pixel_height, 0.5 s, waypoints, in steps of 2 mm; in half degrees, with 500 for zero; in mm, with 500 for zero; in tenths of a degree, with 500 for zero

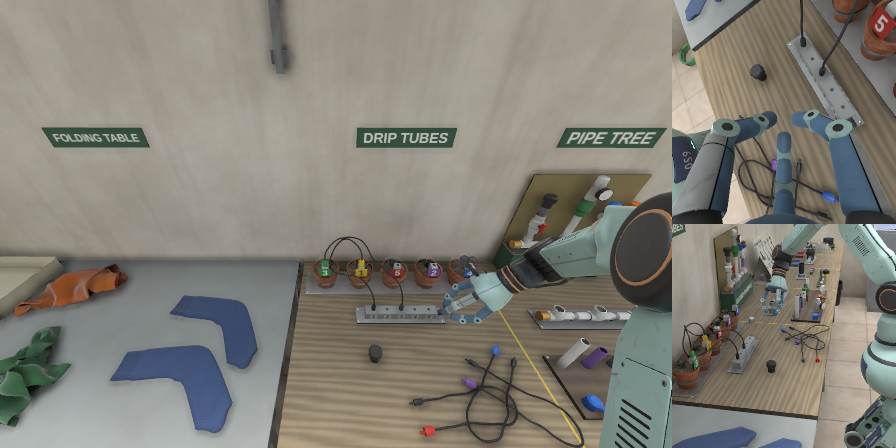R 297 553 397, -60 79 8, 71 49 50, 21, tips 0 -18 147, 16 9 147, -16 9 147. Base. Camera 1550, 0 58 82, 100 0 0

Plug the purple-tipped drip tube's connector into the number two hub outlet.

R478342465476558522501t500500500i500500500m500501500 B500500500
